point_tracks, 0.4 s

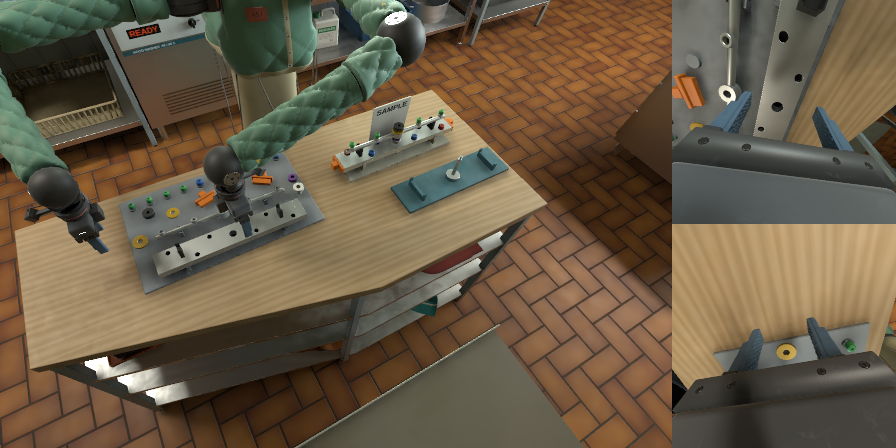R -610 37 984, -5 55 84, -47 -75 46, 62. L -252 -12 1004, -4 55 84, 53 72 -45, 86. Base. Camera 938, 5 -55 -84
0: (74.6, 210.5, 0.884)
1: (101.9, 249.6, 0.965)
2: (96.1, 225.4, 1.003)
10: (231.0, 190.3, 0.904)
11: (247.9, 233.2, 0.980)
12: (231.2, 204.3, 1.028)
base: (0.000, 0.000, 0.000)

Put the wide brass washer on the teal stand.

0: (74.7, 210.3, 0.883)
1: (102.0, 249.5, 0.964)
2: (96.1, 225.2, 1.002)
10: (219.0, 196.7, 0.908)
11: (235.7, 239.5, 0.983)
12: (221.7, 209.6, 1.032)
